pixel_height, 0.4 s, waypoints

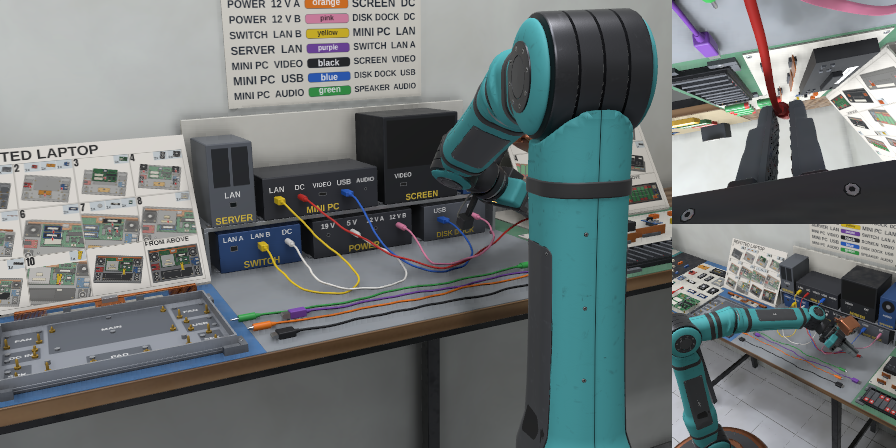R 368 319 1307, 71 55 43, -52 0 86, 11. Camera 415, -1 24 97, 100 4 0

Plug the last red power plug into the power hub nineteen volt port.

R513221098500463500490
